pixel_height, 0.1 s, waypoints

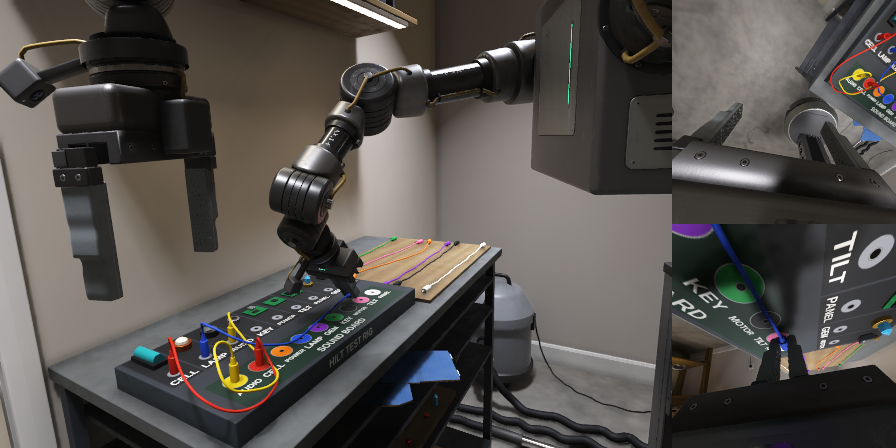R 14 300 833, 37 78 50, -80 0 60, 11. L -138 80 320, 0 100 0, 25 0 97, 110. Base. Camera 364, -1 19 98, 100 5 0

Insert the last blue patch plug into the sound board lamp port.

R348282080493501505489 L163254284500500500500 B500500500
